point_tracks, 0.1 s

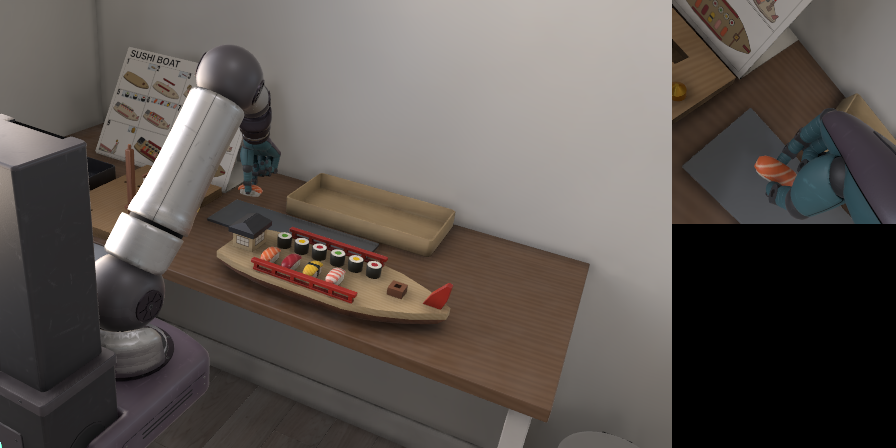R -194 -86 1507, -14 95 27, 18 -24 95, 9, tips 15 29 124, 15 63 125, 7 44 69, -10 41 61, -21 40 55. Base. Camera 721, 10 -88 -46
0: (255.5, 133.0, 1.475)
1: (247.9, 186.5, 1.493)
2: (251.8, 184.1, 1.521)
3: (0.015, 0.029, 0.124)
4: (0.015, 0.063, 0.125)
5: (0.007, 0.044, 0.069)
6: (-0.010, 0.041, 0.061)
7: (-0.021, 0.040, 0.055)
base: (0.000, 0.000, 0.000)

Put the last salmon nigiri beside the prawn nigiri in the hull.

0: (269.0, 134.4, 1.435)
1: (258.5, 188.2, 1.459)
2: (262.8, 186.9, 1.477)
3: (0.015, 0.035, 0.123)
4: (0.015, 0.058, 0.125)
6: (-0.010, 0.040, 0.061)
